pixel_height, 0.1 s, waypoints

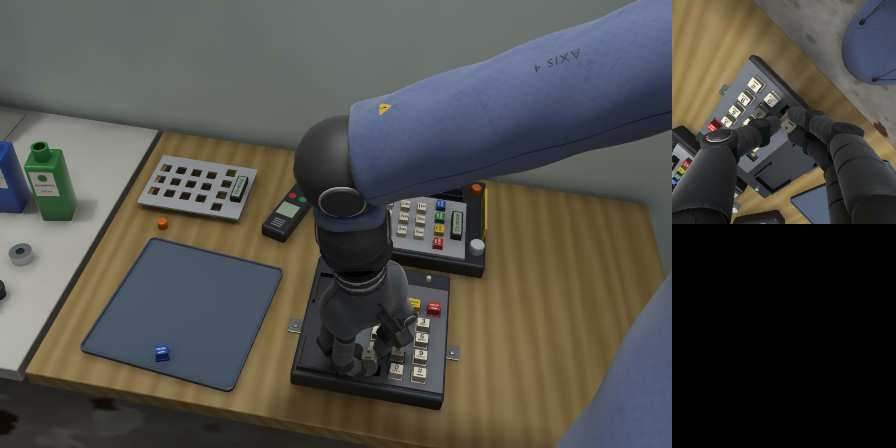R 91 729 490, 17 98 11, -85 20 -49, 8, tips 0 -16 177, 15 13 179, -15 16 178. Base. Camera 806, 4 71 70, 100 -6 0

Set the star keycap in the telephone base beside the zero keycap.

R373352072500499499492t500504499i500497499m500497499 B499500500
